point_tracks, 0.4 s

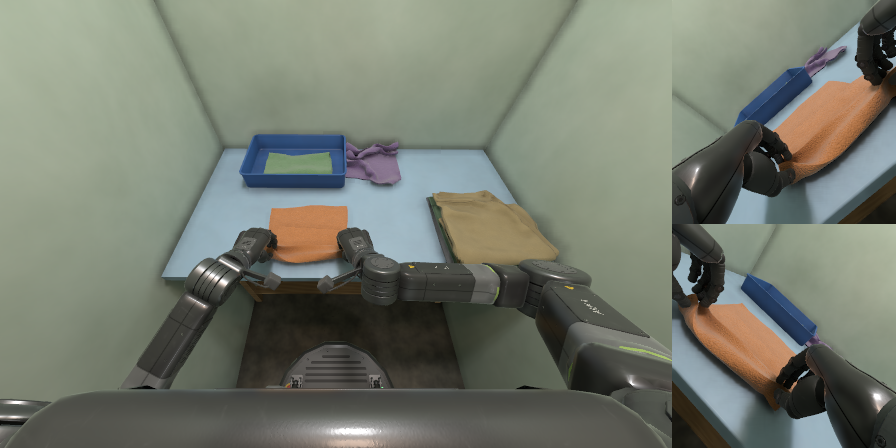R 24 75 633, -9 32 94, -26 -92 29, 6, tips 16 39 123, 21 60 125, 4 60 125, -13 58 121, -28 59 109. L -184 74 631, 6 32 95, -16 94 -31, 12, tips 15 -34 124, 21 -60 125, 4 -61 125, -13 -60 121, -27 -61 109. Base. Head 0 52. Camera 592, 0 -59 -80
0: (350.0, 238.5, 0.520)
1: (344.6, 253.9, 0.629)
2: (342.1, 245.2, 0.636)
3: (0.016, 0.039, 0.123)
4: (0.021, 0.060, 0.125)
5: (0.004, 0.060, 0.125)
6: (-0.013, 0.058, 0.121)
7: (-0.028, 0.059, 0.109)
10: (252.5, 238.2, 0.518)
11: (268.4, 254.6, 0.626)
12: (271.2, 243.7, 0.636)
13: (0.015, -0.034, 0.124)
14: (0.021, -0.060, 0.125)
15: (0.004, -0.061, 0.125)
16: (-0.013, -0.060, 0.121)
17: (-0.027, -0.061, 0.109)
base: (0.000, 0.000, 0.000)
head: (0.000, 0.906)

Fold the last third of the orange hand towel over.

0: (349.6, 238.2, 0.519)
1: (345.7, 257.6, 0.625)
2: (341.1, 241.8, 0.639)
3: (0.015, 0.025, 0.124)
4: (0.021, 0.070, 0.125)
5: (0.004, 0.069, 0.125)
6: (-0.012, 0.070, 0.122)
7: (-0.028, 0.072, 0.109)
10: (252.5, 238.8, 0.517)
11: (267.4, 257.9, 0.623)
12: (271.8, 241.4, 0.637)
13: (0.015, -0.024, 0.124)
14: (0.021, -0.070, 0.125)
15: (0.004, -0.069, 0.125)
16: (-0.013, -0.070, 0.121)
17: (-0.027, -0.072, 0.109)
